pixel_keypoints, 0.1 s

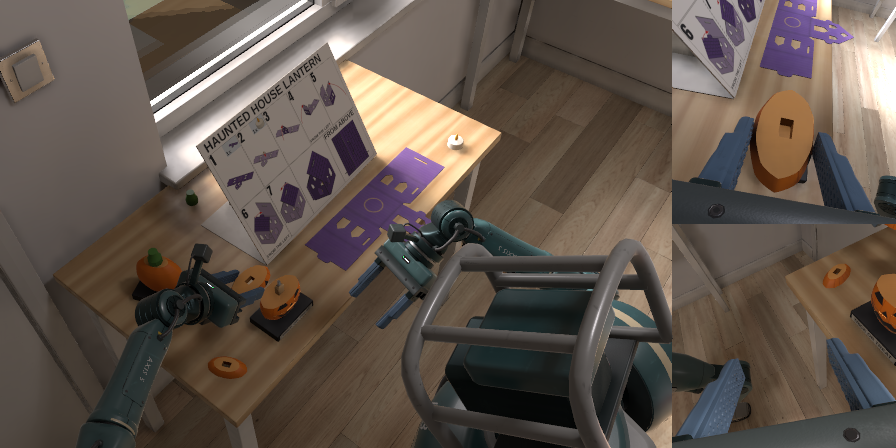R 60 145 1176, -68 73 13, -57 -63 53, 70. L -163 109 1191, 49 -12 86, 79 48 -38, 50. Base. Camera 1139, 1 -65 -76

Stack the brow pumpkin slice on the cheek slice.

R579548500 L387605522442597521415570519 B500500500
